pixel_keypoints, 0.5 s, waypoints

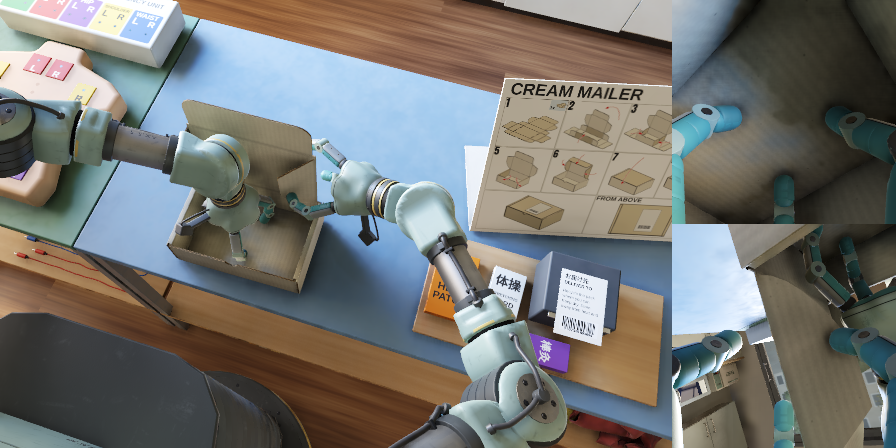R -45 -84 881, -72 -28 63, -66 1 -75, 76, tips 0 -45 146, 41 24 147, -39 23 147. L -175 11 981, 0 41 91, -89 -42 19, 73, tips 0 44 146, 39 -22 146, -38 -22 146. Base. Camera 921, 1 -40 -92

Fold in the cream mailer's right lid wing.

R525461494491435493453429498t500500500i499501500m500500500 L397472517384496515431530515t500501501i497493501m488491502 B500500500
